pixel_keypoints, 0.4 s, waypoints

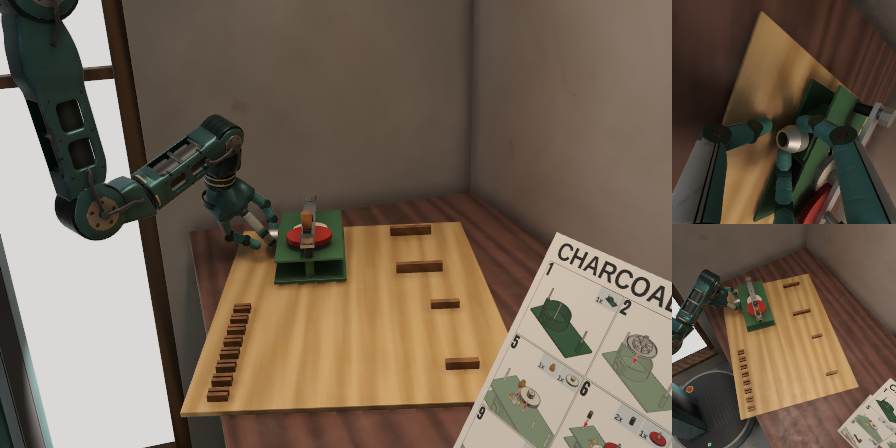R -141 27 1394, 54 66 52, 84 -44 -31, 35, tips 0 -25 152, 22 13 155, -23 14 149. Base. Camera 562, -5 -93 -37

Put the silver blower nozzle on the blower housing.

R392459500416530501441510500t500497500i502501499m497501500 B500500500
